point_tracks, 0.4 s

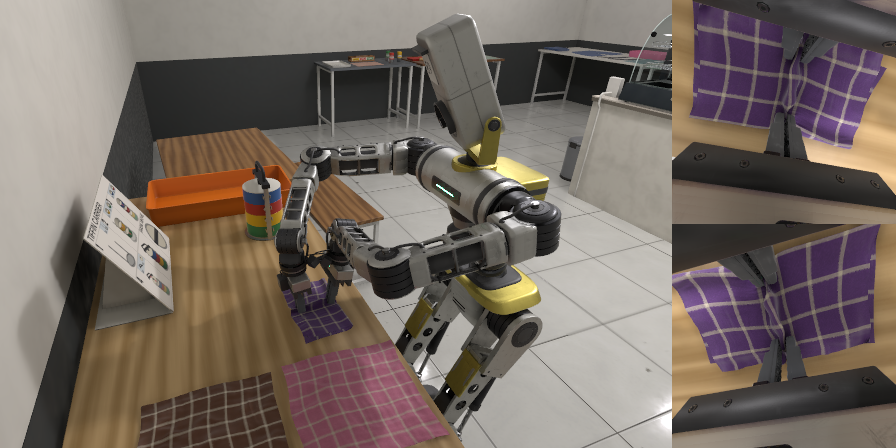R -96 221 1151, 8 86 50, 38 44 -81, 9. L -15 204 1183, -17 90 40, -37 -44 82, 3. Base. Camera 760, 0 -88 -48
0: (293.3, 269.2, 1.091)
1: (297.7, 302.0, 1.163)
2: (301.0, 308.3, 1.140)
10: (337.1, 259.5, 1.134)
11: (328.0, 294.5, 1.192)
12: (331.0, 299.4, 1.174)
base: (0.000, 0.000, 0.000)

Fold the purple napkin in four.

0: (291.9, 258.4, 1.076)
1: (296.6, 292.7, 1.146)
2: (299.4, 298.2, 1.126)
10: (336.8, 249.1, 1.115)
11: (327.8, 285.2, 1.174)
12: (331.0, 290.3, 1.153)
